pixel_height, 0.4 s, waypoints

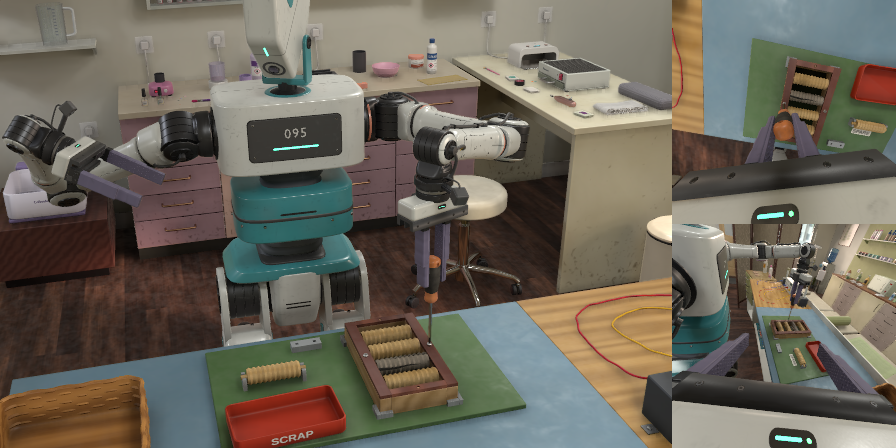R -385 574 1433, 91 40 -13, -11 -7 -99, 128. L 161 718 1311, 0 100 0, -84 0 -55, 30. Base. Camera 927, -1 42 91, 100 3 0

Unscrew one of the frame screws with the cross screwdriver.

R146187353500500500500 L430278203500444500470 B500500500
